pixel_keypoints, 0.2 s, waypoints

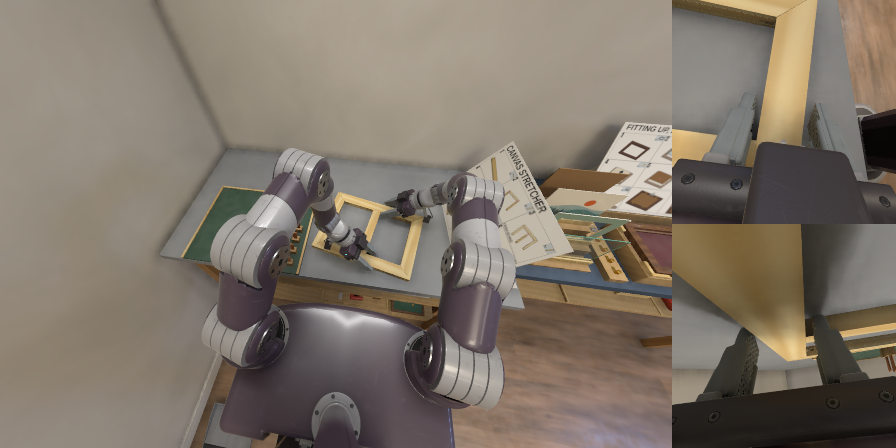R 204 -60 905, -65 18 73, -37 77 -52, 52. L 120 125 780, 66 61 44, -37 77 -52, 52. Base. Camera 740, 0 -56 -83

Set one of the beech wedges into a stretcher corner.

R577463494551465495547484495 L512520493 B500500500
